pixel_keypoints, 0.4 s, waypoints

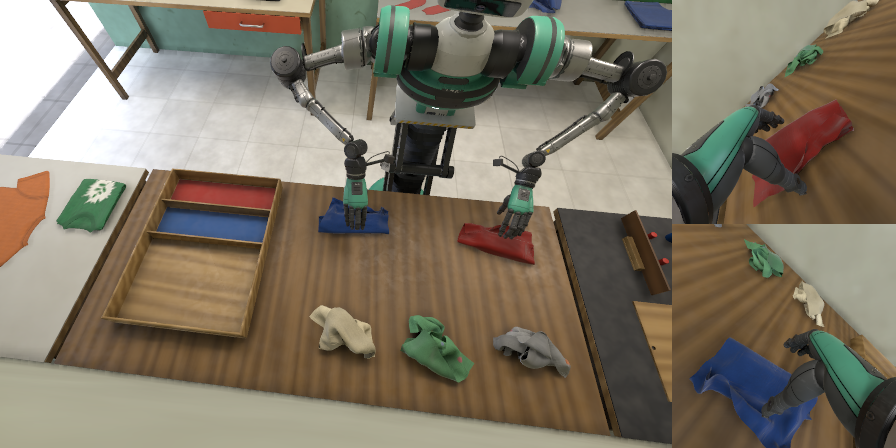R 82 -40 1018, 3 48 87, 0 88 -48, 96, tips 15 -10 124, 21 104 125, 4 103 125, -13 104 122, -28 102 104. L 570 -5 1032, -10 69 72, 28 -67 69, 96, tips 15 11 123, 21 -103 125, 4 -105 126, -13 -105 121, -28 -104 103. Base. Camera 962, 1 -48 -88

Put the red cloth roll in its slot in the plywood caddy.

R524453506522464503524503508t500501500i500500500m500500500r500500500l500500500 L685466478665483484666521491t500500500i500498499m500500499l500500500 B500500500
